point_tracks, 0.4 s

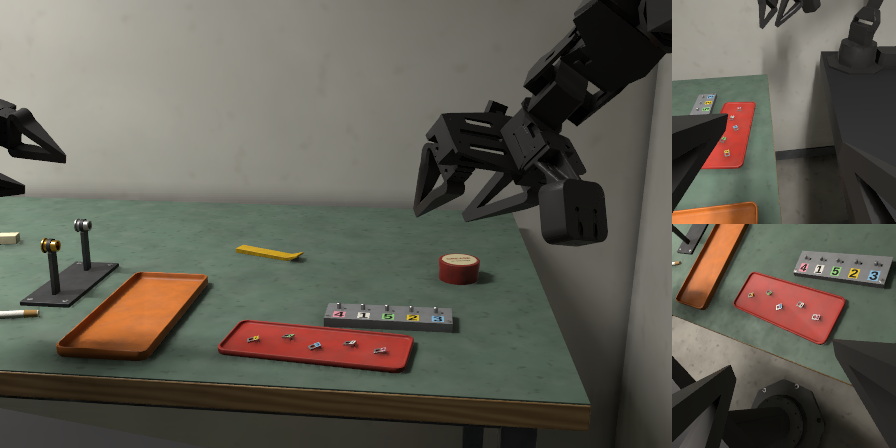R 105 -12 708, -46 57 68, 85 7 52, 58. L -304 -52 764, 92 37 -11, -30 50 -81, 66. Camera 384, 0 -96 -27
0: (529.1, 126.4, 0.627)
1: (414.3, 206.8, 0.688)
2: (478.6, 213.7, 0.728)
10: (-67.7, 129.6, 0.778)
11: (6.6, 191.5, 0.729)
12: (59.8, 153.3, 0.799)

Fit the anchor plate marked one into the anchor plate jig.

0: (476.5, 135.5, 0.697)
1: (389.9, 227.2, 0.745)
2: (432.4, 223.7, 0.786)
10: (-67.8, 129.9, 0.778)
11: (6.7, 191.5, 0.729)
12: (59.7, 153.3, 0.799)
